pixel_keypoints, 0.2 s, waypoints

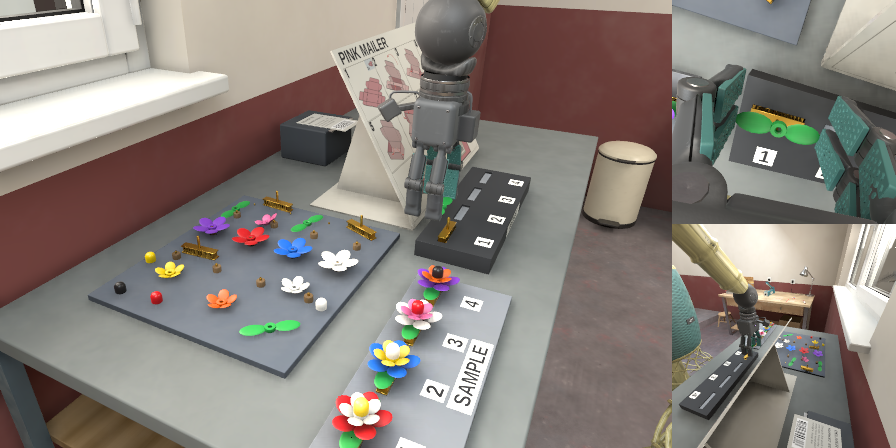R 140 -40 753, -1 88 47, 46 -42 79, 69. Base. Camera 404, 1 -88 -48

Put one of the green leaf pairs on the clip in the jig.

R603340503585477506604444500 B500500500
